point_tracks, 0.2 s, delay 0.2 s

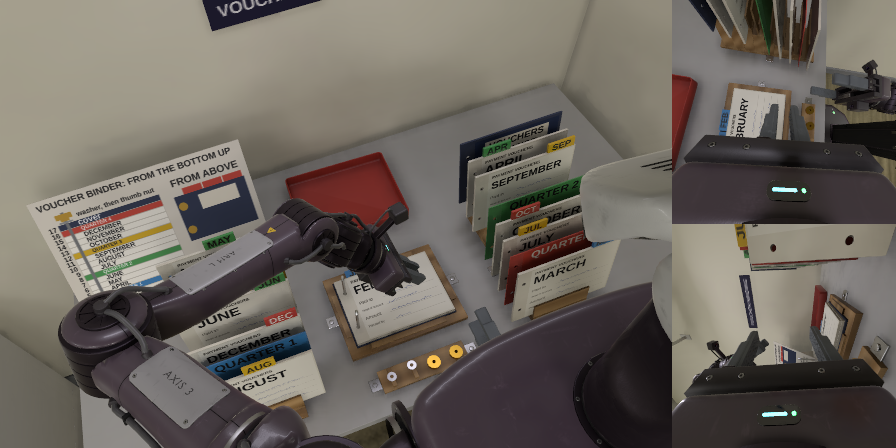R 258 176 971, -34 -83 44, 10 43 90, 73. L 139 86 954, 67 29 68, 33 70 -63, 16. Base. Camera 1034, -9 -57 -82
0: (510.8, 384.8, 0.918)
1: (482.1, 313.3, 0.929)
2: (474.9, 327.3, 1.012)
10: (370.7, 254.6, 0.872)
11: (417.7, 279.4, 0.943)
12: (409.1, 264.2, 0.965)
base: (0.000, 0.000, 0.000)

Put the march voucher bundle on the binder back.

0: (525.8, 392.2, 0.907)
1: (497.5, 322.7, 0.927)
2: (490.5, 327.7, 0.970)
10: (421.1, 264.4, 0.881)
11: (474.8, 281.4, 0.936)
12: (464.8, 266.6, 0.960)
